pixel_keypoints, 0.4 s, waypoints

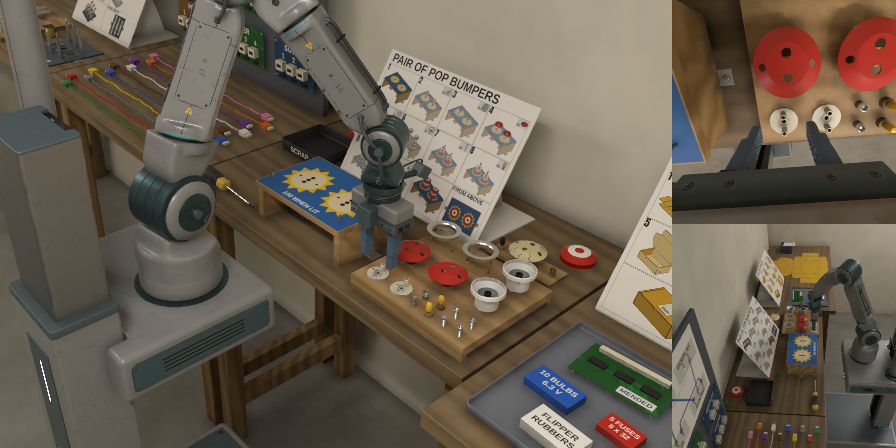R 78 54 1380, -1 85 53, 65 41 -64, 52. Base. Camera 821, 1 -85 -53

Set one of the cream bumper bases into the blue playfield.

R544480512529551512555578512 B500500500
